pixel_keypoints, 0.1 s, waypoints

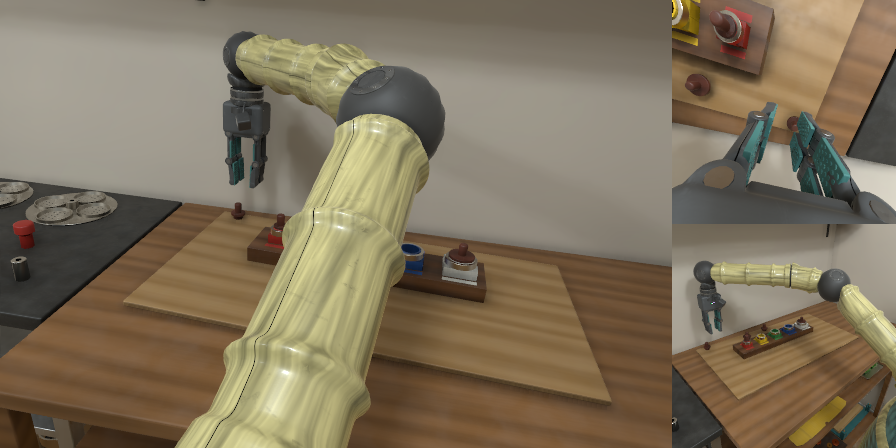R -183 -101 988, -8 91 40, -97 -16 17, 30. Base. Camera 461, 7 -90 -42

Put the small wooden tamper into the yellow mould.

R402358542414443542392438542 B500500500
